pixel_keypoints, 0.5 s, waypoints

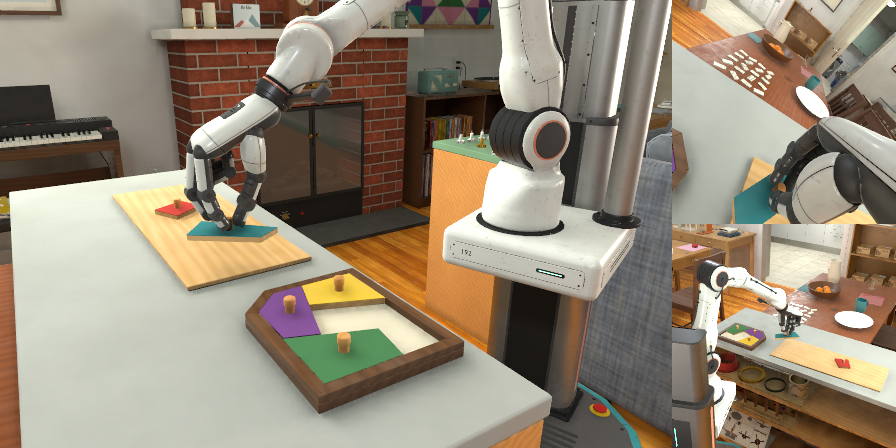R -172 -13 847, -4 94 35, -92 10 -37, 5, tips 22 52 176, 34 78 177, 9 78 178, -14 60 80, -31 59 73. Camera 369, -1 -94 -34

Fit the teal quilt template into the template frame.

R422386448426499453417504446t500508497i499499499m500495498r500501499l501500500
